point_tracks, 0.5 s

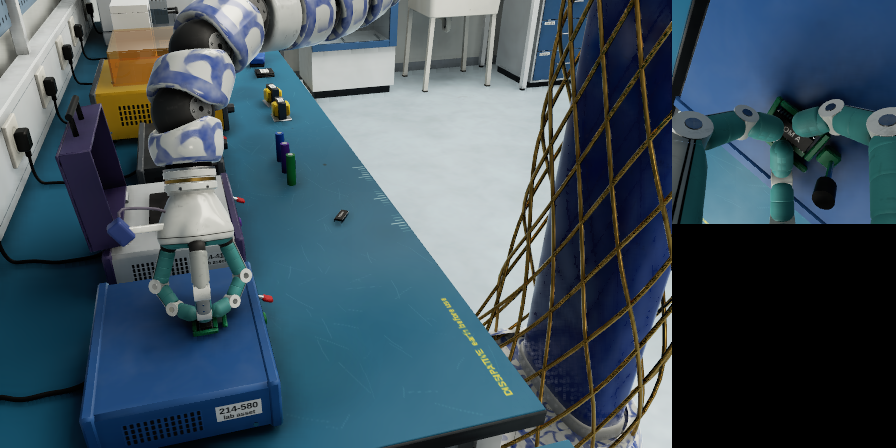R -154 112 696, 9 99 7, -23 -5 97, 12, tips 0 -9 133, 15 7 132, -15 7 132. Camera 1328, -1 -87 -50
0: (193.3, 217.0, 0.687)
1: (204.2, 321.4, 0.680)
2: (203.8, 315.7, 0.711)
3: (0.000, -0.009, 0.133)
4: (0.015, 0.007, 0.132)
5: (-0.015, 0.007, 0.132)

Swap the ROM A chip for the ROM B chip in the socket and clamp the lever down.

0: (193.5, 218.3, 0.688)
1: (204.3, 321.6, 0.687)
2: (204.0, 318.0, 0.706)
3: (0.000, -0.005, 0.129)
4: (0.009, 0.005, 0.129)
5: (-0.009, 0.005, 0.129)
